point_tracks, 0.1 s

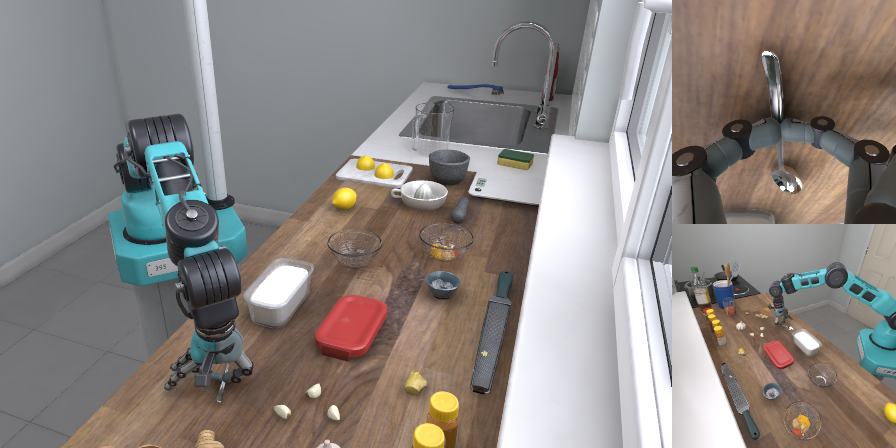R -187 256 937, -4 80 60, -100 -5 -1, 0, tips 0 -9 108, 19 81 112, 0 4 109, -19 81 113. Camera 674, -1 -88 -47
0: (214.9, 329.1, 0.864)
1: (227.0, 379.6, 0.937)
2: (214.8, 379.0, 0.937)
3: (0.000, -0.009, 0.108)
4: (0.019, 0.081, 0.112)
5: (0.000, 0.004, 0.109)
6: (-0.019, 0.081, 0.113)

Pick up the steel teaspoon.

0: (214.8, 329.0, 0.864)
1: (227.1, 379.5, 0.937)
2: (214.7, 379.0, 0.936)
3: (0.000, -0.008, 0.107)
4: (0.019, 0.082, 0.112)
5: (0.000, 0.004, 0.107)
6: (-0.019, 0.084, 0.110)
